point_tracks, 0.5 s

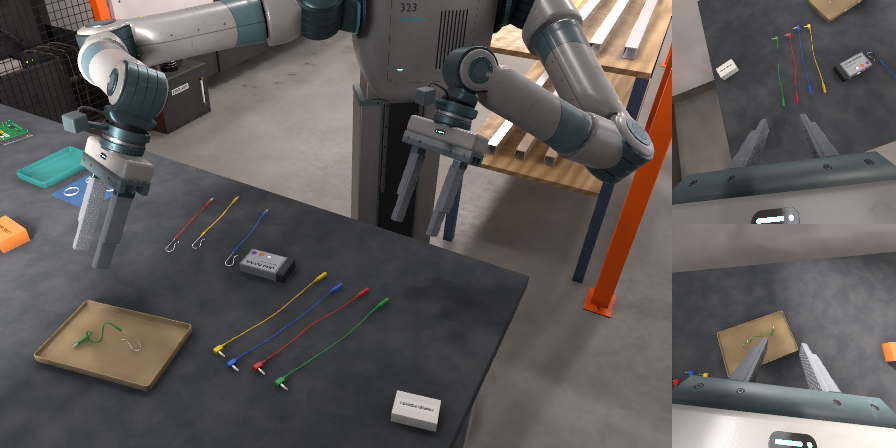R -377 42 879, -34 92 18, -70 -38 61, 60. L 134 -4 953, -31 93 18, -74 -35 58, 60. Camera 670, 0 -82 -57
0: (112.2, 177.5, 0.857)
1: (102.9, 261.0, 0.855)
2: (80.5, 240.0, 0.904)
10: (439.3, 152.0, 0.931)
11: (395.8, 212.3, 0.976)
12: (434.7, 229.0, 0.930)

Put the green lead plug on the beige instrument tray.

done
